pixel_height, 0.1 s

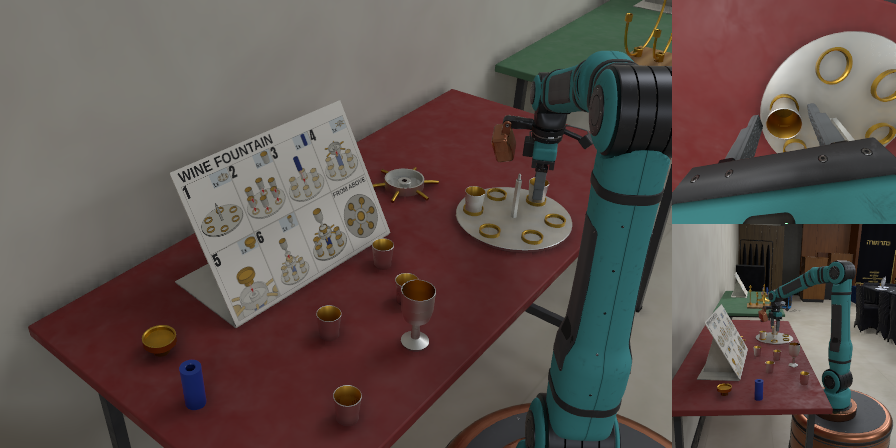R 448 849 1409, 0 100 0, -27 0 -96, 64. Camera 899, 0 56 83, 100 1 0

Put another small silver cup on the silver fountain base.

R540163109500495500500
